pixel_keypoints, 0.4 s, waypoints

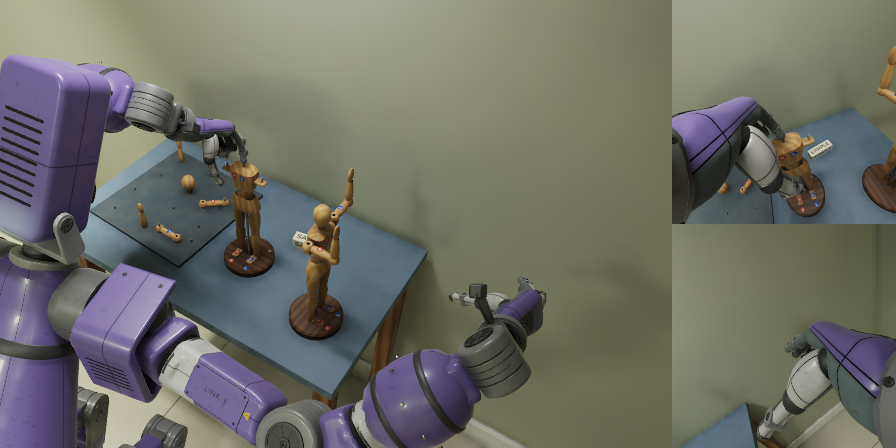R 244 105 947, -25 -17 95, 96 -15 23, 96, tips 15 -12 123, 21 106 124, 4 106 125, -13 107 122. L -208 -111 1197, 23 77 59, -49 62 -61, 40, tips 15 -9 124, 16 -84 125, 6 -44 74, -10 -40 66. Base. Camera 1094, 6 -70 -71

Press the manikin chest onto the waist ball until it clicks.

R696633501619608501685589501i500500500r500500500 L372328498384420498400398496t500500500i497500500m500500500r500500499 B500500500
